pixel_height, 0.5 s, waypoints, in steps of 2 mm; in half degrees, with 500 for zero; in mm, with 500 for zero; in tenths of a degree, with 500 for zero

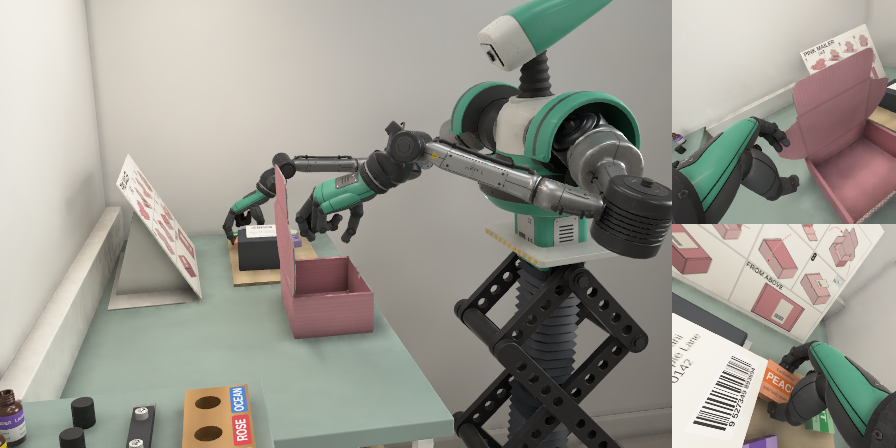R -246 483 1697, -1 100 0, -100 -1 1, 48, tips 15 14 125, 24 77 125, 6 77 125, -9 40 62, -21 40 56. L -16 304 1098, -15 92 36, 99 15 2, 44, tips 14 -18 124, 24 -76 125, 6 -76 125, -10 -40 67, -21 -39 60. Base. Camera 1377, 0 25 97, 100 1 0

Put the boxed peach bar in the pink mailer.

R243205492500500500485t501512499i500494499m500494498r499501496l500501496 L328232537500500500501t500500500i500500500m500500500r500500500l500500500 B500500500
